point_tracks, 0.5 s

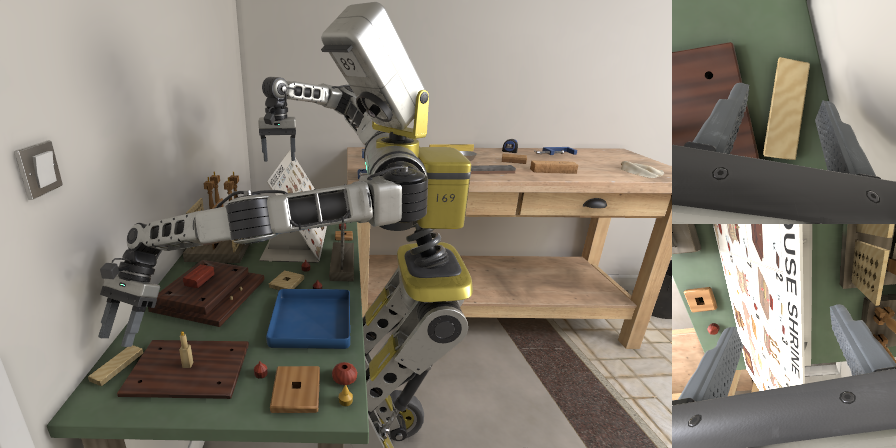R -179 -211 1335, 0 92 39, -100 4 -9, 74. L -455 233 877, -23 96 -15, -91 -15 40, 57. Base. Camera 633, 0 -92 -39
0: (276.1, 117.3, 1.287)
1: (293.3, 155.6, 1.339)
2: (263.3, 156.4, 1.331)
10: (132.8, 278.5, 0.896)
11: (102.6, 330.7, 0.893)
12: (128.7, 340.2, 0.862)
base: (0.000, 0.000, 0.000)

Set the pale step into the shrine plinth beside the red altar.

0: (276.2, 117.3, 1.287)
1: (293.4, 155.5, 1.339)
2: (263.4, 156.4, 1.330)
10: (130.4, 282.5, 0.902)
11: (98.3, 333.7, 0.897)
12: (123.9, 343.9, 0.865)
